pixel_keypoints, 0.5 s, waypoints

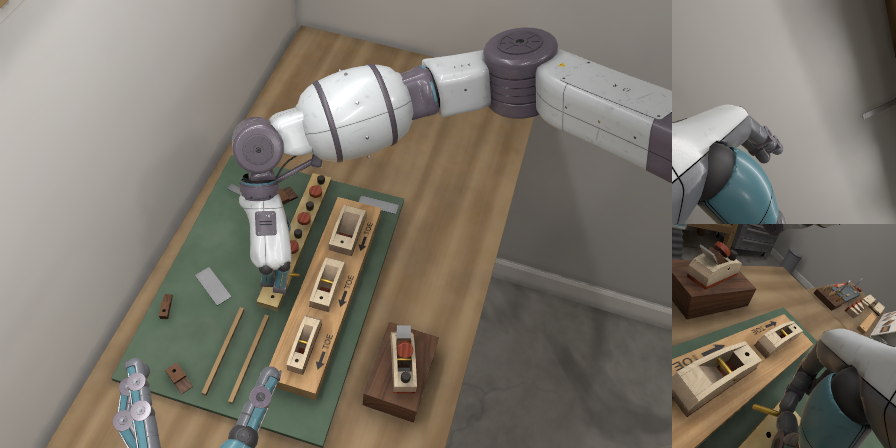R -105 92 1246, -2 57 82, 5 82 -57, 0, tips 24 47 133, 28 66 136, 9 55 79. L -143 166 744, 5 -90 43, 100 4 -3, 119, tips 22 14 152, 30 -130 154, 6 -130 154. Base. Camera 1130, 1 -58 -81

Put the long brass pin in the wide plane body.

R449429562470488549466500550t501508496i502493496m500501500 L350885500 B500500500
